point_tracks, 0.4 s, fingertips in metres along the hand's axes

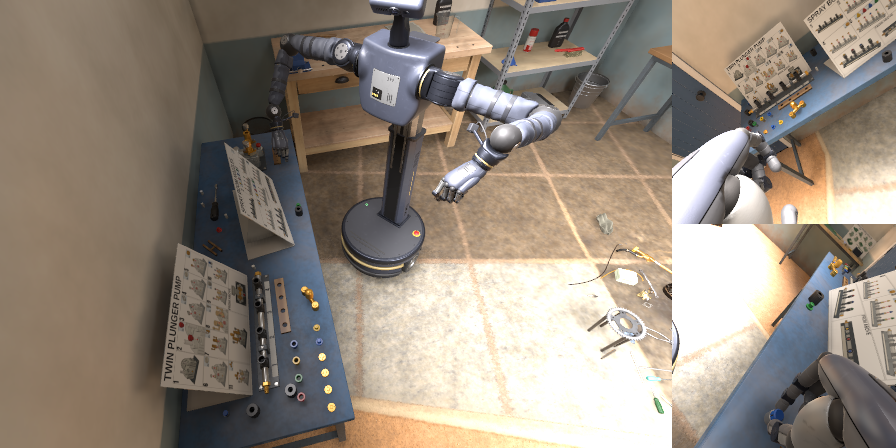R -250 -335 1610, 3 63 77, 25 74 -62, 2, tips 15 34 124, 16 58 125, 7 44 66, -9 41 58, -21 40 53. L 338 -76 960, 3 63 77, 94 -29 20, 23, tips 17 -21 106, 16 -73 108, 6 -44 74, -10 -40 66, -21 -39 60. Base. Camera 1860, -4 -63 -77
0: (281.3, 136.2, 1.518)
1: (284.8, 155.0, 1.617)
2: (285.5, 157.7, 1.603)
3 thumb: (0.015, 0.034, 0.124)
4 index: (0.016, 0.058, 0.125)
5 middle: (0.007, 0.044, 0.066)
6 ring: (-0.009, 0.041, 0.058)
7 little: (-0.021, 0.040, 0.053)
10: (458.5, 166.7, 0.868)
11: (454.0, 195.6, 0.964)
12: (441.6, 199.5, 0.956)
13 thumb: (0.017, -0.021, 0.106)
14 index: (0.016, -0.073, 0.108)
15 middle: (0.006, -0.044, 0.074)
16 ring: (-0.010, -0.040, 0.066)
17 little: (-0.021, -0.039, 0.060)
base: (0.000, 0.000, 0.000)

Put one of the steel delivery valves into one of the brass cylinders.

0: (280.7, 132.6, 1.503)
1: (284.3, 151.9, 1.602)
2: (284.9, 154.3, 1.589)
3 thumb: (0.016, 0.043, 0.121)
4 index: (0.018, 0.049, 0.122)
5 middle: (0.007, 0.045, 0.063)
6 ring: (-0.010, 0.041, 0.056)
7 little: (-0.021, 0.041, 0.052)
10: (458.6, 166.7, 0.868)
11: (454.1, 195.6, 0.964)
12: (441.7, 199.5, 0.956)
